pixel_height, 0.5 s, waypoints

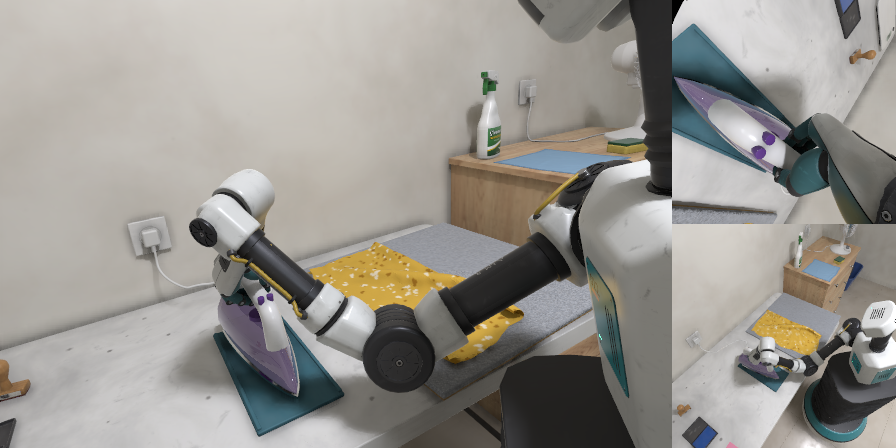R -175 356 665, 29 75 60, -84 50 -22, 11, tips 15 36 123, 21 57 125, 5 66 124, -12 74 121, -27 74 109. Camera 491, -3 33 94, 100 9 0

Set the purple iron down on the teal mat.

R260296126497500500490t501519493i499483493m500492497r500497499l500500500
